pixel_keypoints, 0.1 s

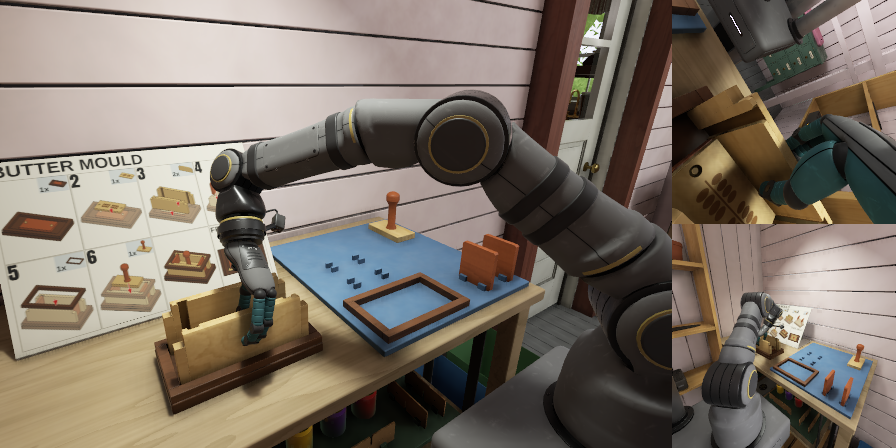R -119 141 501, -25 94 21, 55 32 -77, 25, tips 13 20 105, 18 58 106, 3 58 106. Base. Camera 382, 0 -94 -35

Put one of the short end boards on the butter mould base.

R430512488t500500500i500500500m500500500 B500500500
